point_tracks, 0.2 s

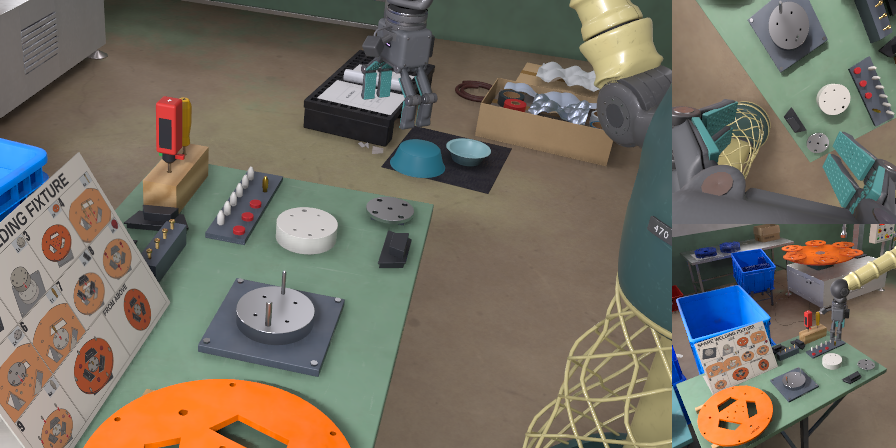R 96 -184 1429, -9 86 51, -46 -49 74, 112. Base. Camera 911, 9 -86 -51
0: (402.6, 39.8, 1.368)
1: (414.9, 126.7, 1.381)
2: (373.4, 95.1, 1.478)
base: (0.000, 0.000, 0.000)

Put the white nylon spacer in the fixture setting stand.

0: (397.8, 47.2, 1.379)
1: (407.8, 133.6, 1.390)
2: (371.2, 101.4, 1.491)
